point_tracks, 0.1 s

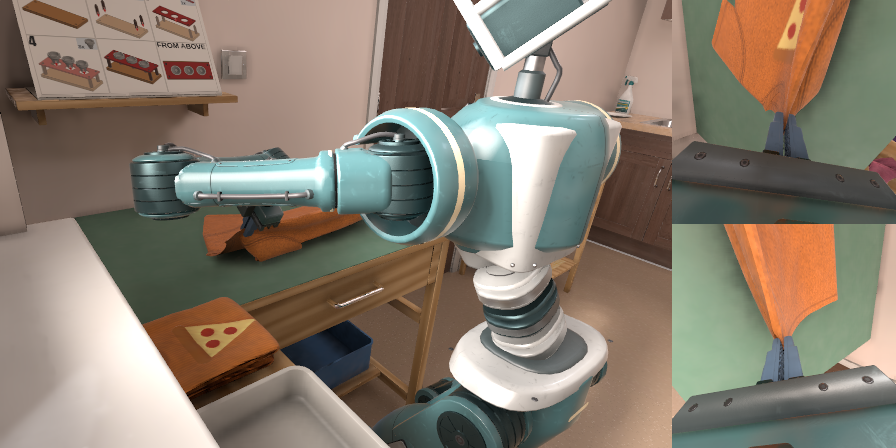R 120 -83 1279, -41 60 69, -53 -77 36, 3. L -204 12 1003, -42 60 68, 52 78 -36, 5. Base. Camera 516, 7 -92 -39
0: (396.8, 166.7, 1.196)
1: (378.3, 197.8, 1.274)
2: (373.8, 191.8, 1.283)
10: (262.5, 194.9, 0.921)
11: (248.7, 232.5, 0.998)
12: (243.9, 224.2, 1.007)
base: (0.000, 0.000, 0.000)

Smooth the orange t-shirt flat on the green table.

0: (400.2, 172.6, 1.193)
1: (380.5, 202.4, 1.273)
2: (376.8, 197.2, 1.279)
10: (265.7, 202.7, 0.918)
11: (251.1, 239.4, 0.996)
12: (246.0, 230.3, 1.005)
